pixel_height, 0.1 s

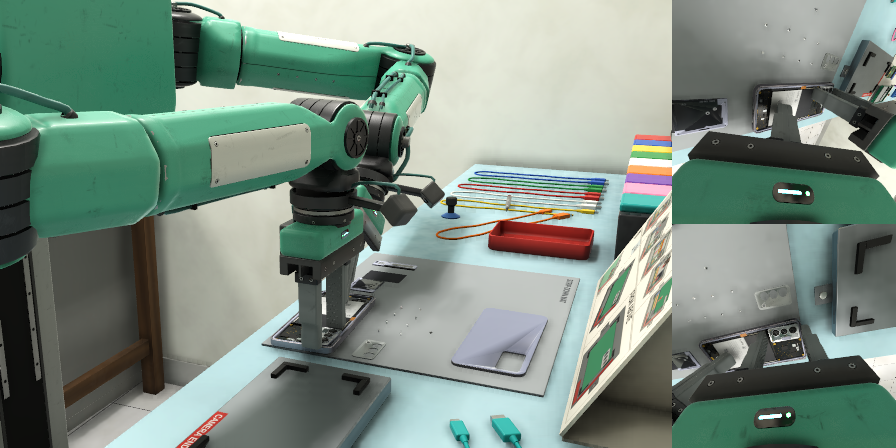R -12 317 748, 0 100 0, -41 0 -91, 51. L 5 315 848, -20 82 -54, -28 -58 -77, 0. Base. Camera 337, 0 26 97, 100 0 0

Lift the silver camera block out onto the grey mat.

R324326019500500500499 L338292020501500500500 B500500500
